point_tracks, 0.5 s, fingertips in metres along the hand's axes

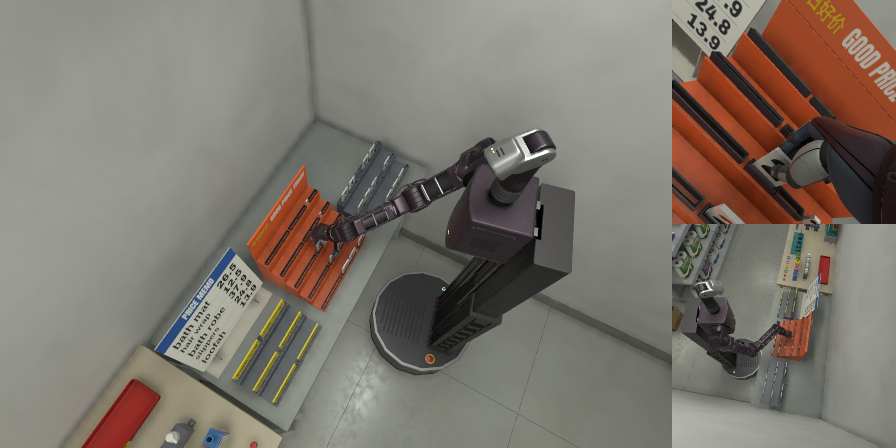R -62 70 1435, -3 41 91, -92 -38 14, 1, tips 13 32 104, 19 46 105, 5 44 105, -9 36 47, -18 35 43. Base. Camera 1483, -1 -45 -90
0: (318.4, 228.8, 1.326)
1: (321.0, 242.7, 1.434)
2: (316.0, 240.6, 1.437)
3 thumb: (0.013, 0.032, 0.104)
4 index: (0.019, 0.046, 0.105)
5 middle: (0.005, 0.044, 0.105)
6 ring: (-0.009, 0.036, 0.047)
7 little: (-0.018, 0.035, 0.043)
base: (0.000, 0.000, 0.000)

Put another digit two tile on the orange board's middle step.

0: (318.4, 229.5, 1.330)
1: (321.0, 243.2, 1.438)
2: (316.2, 241.2, 1.441)
3 thumb: (0.013, 0.041, 0.101)
4 index: (0.019, 0.042, 0.103)
5 middle: (0.005, 0.039, 0.103)
